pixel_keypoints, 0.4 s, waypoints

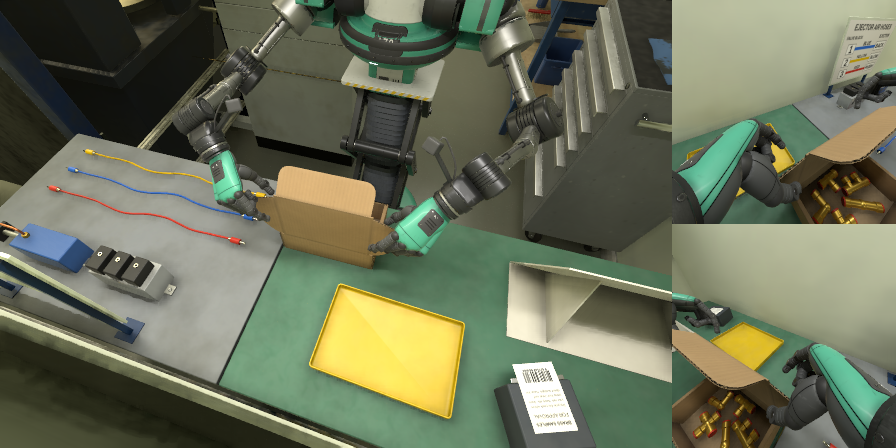R -149 -44 727, 63 44 65, -3 84 -54, 36, tips 15 12 124, 15 82 126, 6 44 74, -10 40 66, -22 39 59. L 92 21 682, -48 18 86, 52 -72 45, 36, tips 15 -12 124, 15 -82 126, 6 -44 74, -10 -40 66, -21 -39 59. Base. Camera 783, -3 -55 -84

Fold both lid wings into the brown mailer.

R390439546436469535433494544t500507500i500492500m500500500r500500500l501500499 L581513551545515539537539546t500493501i500508500m500500500r500500500l501500500 B500500500
